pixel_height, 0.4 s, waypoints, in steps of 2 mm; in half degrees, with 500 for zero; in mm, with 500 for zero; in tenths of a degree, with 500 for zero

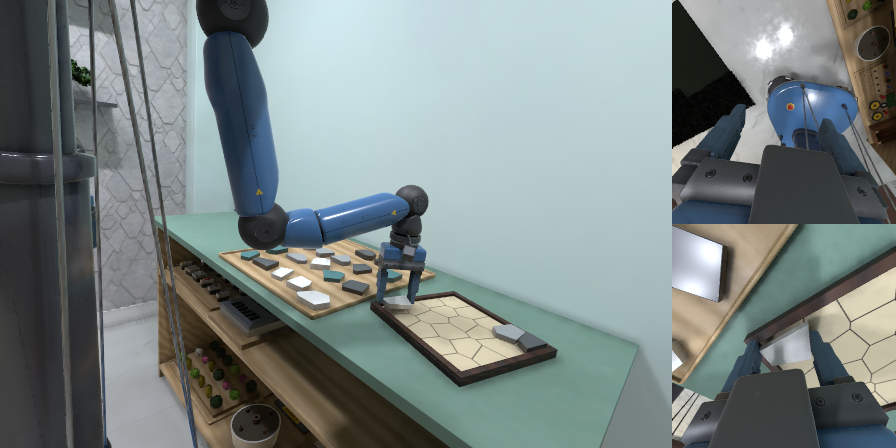R 176 331 748, 0 100 0, 100 0 9, 63. L -644 315 847, 0 100 0, 100 0 6, 94. Base. Camera 1133, 2 23 97, 99 -11 0

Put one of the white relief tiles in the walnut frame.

R393298396500500500515 L070241409 B500500500
